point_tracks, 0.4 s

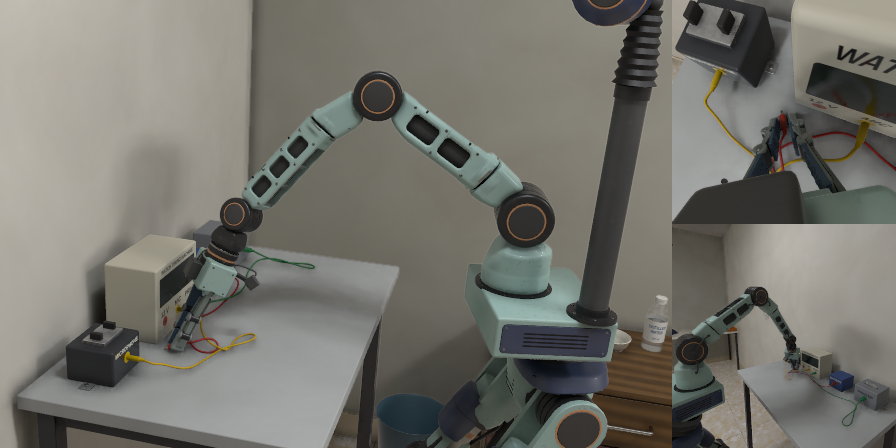R -315 229 1502, -46 88 11, -38 -31 87, 17. Base. Camera 727, 6 -95 -31
0: (204.4, 285.1, 1.489)
1: (179.6, 341.4, 1.486)
2: (176.0, 333.2, 1.518)
base: (0.000, 0.000, 0.000)

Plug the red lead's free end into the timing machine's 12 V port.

0: (192.4, 284.4, 1.476)
1: (177.5, 343.4, 1.483)
2: (174.4, 335.1, 1.516)
